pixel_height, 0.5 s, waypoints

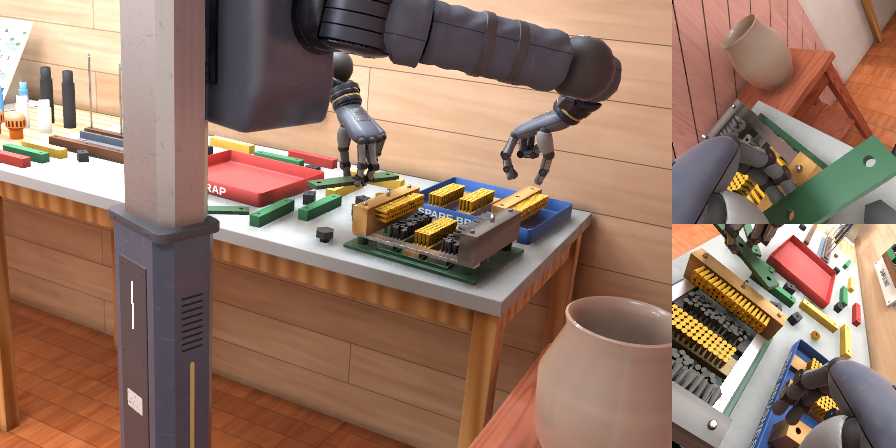R 391 409 1546, -1 100 0, -82 0 57, 38, tips 15 21 124, 24 73 125, 6 74 126, -10 40 66, -21 39 60. L 60 432 1553, 0 100 0, -59 0 81, 29, tips 15 -25 124, 24 -69 125, 7 -69 125, -10 -42 56, -22 -41 51. Base. Camera 561, 2 32 95, 100 -6 0

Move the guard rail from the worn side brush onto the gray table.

R525174152500500500501t500500500i500500500m500500500r500500500l500500500 L291172114500519501485t502482496i499509498m500509497r500500500l500500500 B500500500
